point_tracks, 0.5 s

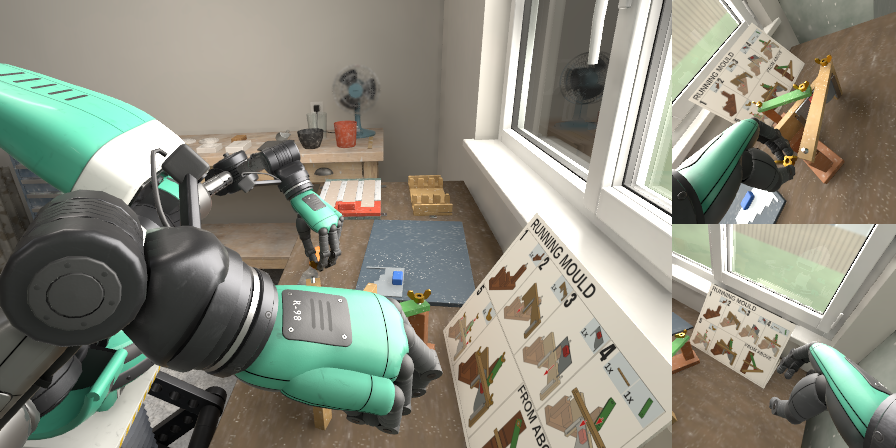R 21 124 328, 16 71 69, 98 -18 -5, 36, tips 15 21 124, 24 72 125, 6 72 126, -10 41 66, -22 39 60. L -34 74 838, 5 92 40, -73 -24 64, 10, tips 15 -34 124, 24 -60 125, 6 -59 125, -10 -42 58, -22 -41 52. Base. Camera 1413, -6 -91 -40
0: (337.1, 291.0, 0.245)
1: (326.3, 388.6, 0.329)
2: (397.2, 377.1, 0.326)
3: (0.015, 0.021, 0.124)
4: (0.024, 0.072, 0.125)
5: (0.006, 0.072, 0.126)
6: (-0.010, 0.041, 0.066)
7: (-0.022, 0.039, 0.060)
10: (313.5, 204.1, 0.791)
11: (312.4, 258.2, 0.848)
12: (323.2, 262.6, 0.829)
13: (0.015, -0.034, 0.124)
14: (0.024, -0.060, 0.125)
15: (0.006, -0.059, 0.125)
16: (-0.010, -0.042, 0.058)
17: (-0.022, -0.041, 0.052)
base: (0.000, 0.000, 0.000)

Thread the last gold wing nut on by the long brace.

0: (337.4, 290.7, 0.245)
1: (326.6, 388.3, 0.329)
2: (397.6, 376.8, 0.326)
4: (0.024, 0.073, 0.125)
5: (0.007, 0.073, 0.126)
6: (-0.010, 0.041, 0.067)
7: (-0.021, 0.039, 0.060)
10: (306.5, 208.0, 0.764)
11: (307.4, 264.6, 0.817)
12: (315.2, 267.4, 0.806)
13: (0.015, -0.042, 0.122)
14: (0.023, -0.057, 0.124)
15: (0.006, -0.056, 0.124)
16: (-0.011, -0.042, 0.058)
17: (-0.021, -0.041, 0.052)
